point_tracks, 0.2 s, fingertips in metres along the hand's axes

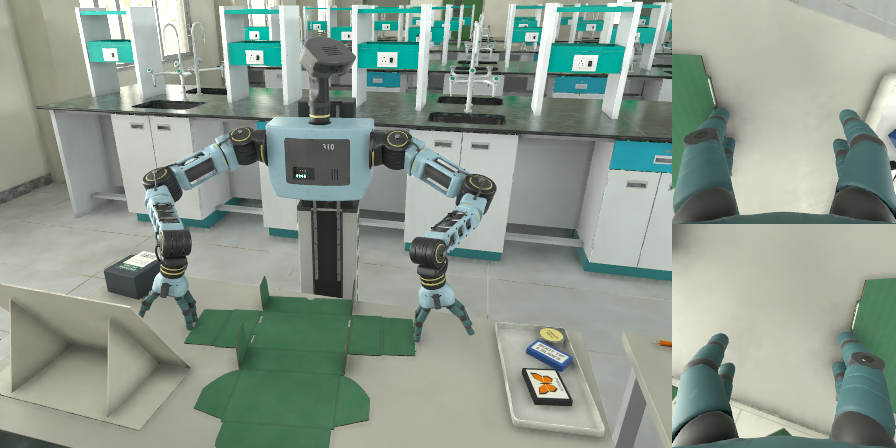R -441 242 1317, -21 88 41, 97 23 0, 112, tips 19 -66 131, 19 65 132, -19 65 132, -19 -66 131. L 266 263 1250, 23 90 37, 97 -17 -19, 112, tips 19 66 131, 19 -66 132, -19 -65 132, -19 66 131. Base. Camera 771, -1 -92 -40
0: (171.0, 276.4, 1.267)
1: (143.1, 308.9, 1.317)
2: (191.7, 320.6, 1.317)
3 thumb: (0.019, -0.066, 0.131)
4 index: (0.019, 0.065, 0.132)
5 middle: (-0.019, 0.065, 0.132)
6 ring: (-0.019, -0.066, 0.131)
10: (433.9, 287.4, 1.206)
11: (468.2, 324.8, 1.238)
12: (415.2, 331.8, 1.263)
13 thumb: (0.019, 0.066, 0.131)
14 index: (0.019, -0.066, 0.132)
15 middle: (-0.019, -0.065, 0.132)
16 ring: (-0.019, 0.066, 0.131)
base: (0.000, 0.000, 0.000)

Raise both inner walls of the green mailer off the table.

0: (170.6, 274.4, 1.265)
1: (143.4, 307.8, 1.314)
2: (192.3, 318.7, 1.313)
4 index: (0.019, 0.066, 0.130)
5 middle: (-0.019, 0.066, 0.131)
10: (434.0, 285.1, 1.204)
11: (467.5, 323.2, 1.237)
12: (414.3, 329.5, 1.260)
14 index: (0.019, -0.066, 0.131)
15 middle: (-0.019, -0.066, 0.131)
